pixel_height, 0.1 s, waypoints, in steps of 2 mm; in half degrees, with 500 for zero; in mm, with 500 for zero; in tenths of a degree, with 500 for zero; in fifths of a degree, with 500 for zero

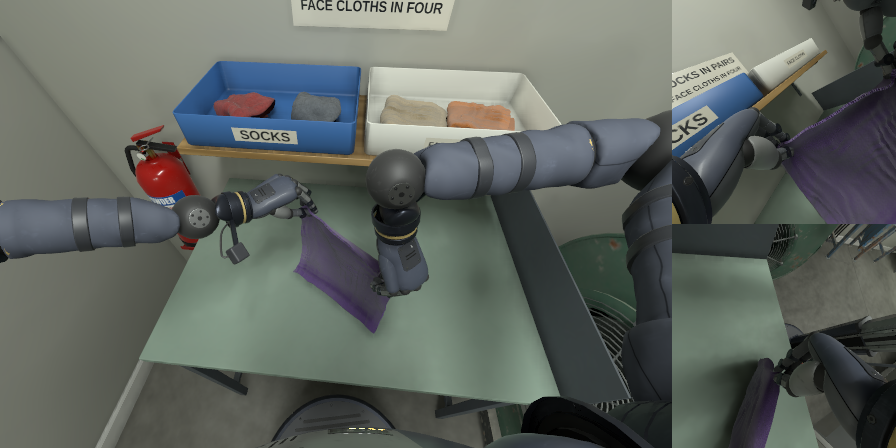R 98 451 243, -22 92 31, 53 38 -76, 0, tips 16 40 124, 21 52 126, 5 48 125, -13 47 122, -27 48 109. L -60 446 391, 49 81 33, -67 59 -46, 0, tips 18 -43 124, 23 -55 127, 3 -47 126, -12 -47 122, -27 -49 109. Base. Head -6 52. Camera 1486, 0 78 62, 100 0 0

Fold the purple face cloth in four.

R394268511500501500501t505537479i497477489m500489494r500500500l500500500 L315208514499501501500t503464479i496524489m503511493r500499500l500499500 B500500500 E499500
